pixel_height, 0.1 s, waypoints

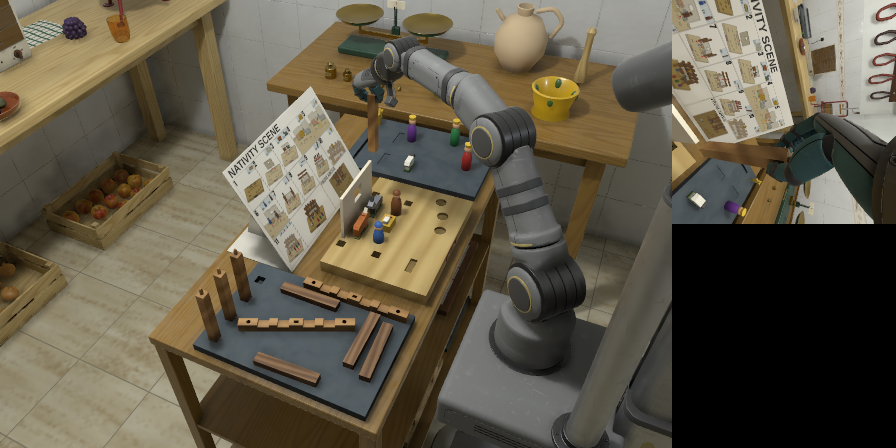R 51 714 1232, 23 86 45, -89 0 45, 18, tips 13 24 104, 17 54 105, 3 54 105. Base. Camera 1052, -3 67 74, 100 5 0

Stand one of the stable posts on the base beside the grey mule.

R374120270500498500485t500502500i500498499m500499500 B500501500
